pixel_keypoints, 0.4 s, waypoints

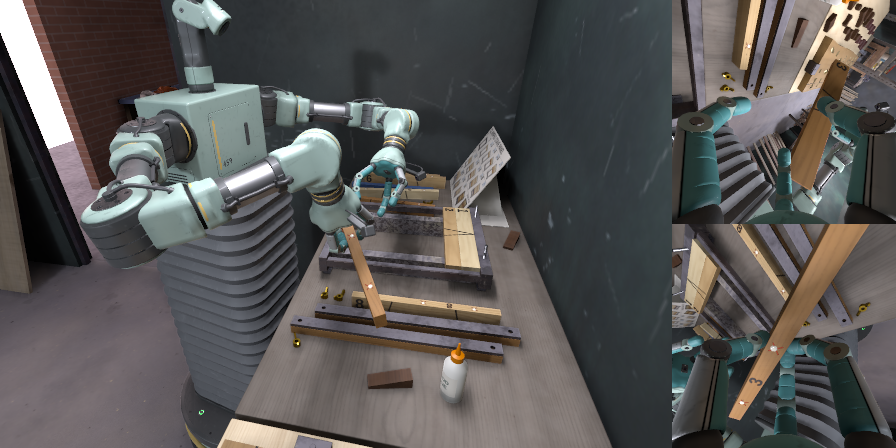R 21 30 761, 23 56 80, -95 30 6, 13, tips 0 -26 147, 9 6 142, -2 6 145. L 103 -52 923, -30 90 -30, 64 -4 -77, 84, tips 0 50 146, 43 -25 146, -43 -25 146. Base. Camera 663, -3 -88 -48

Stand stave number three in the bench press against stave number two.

R503462579520498580513507574t500519492i489493492m514485487 L552406501557465498525470504t500500500i500500500m500500500 B500500500
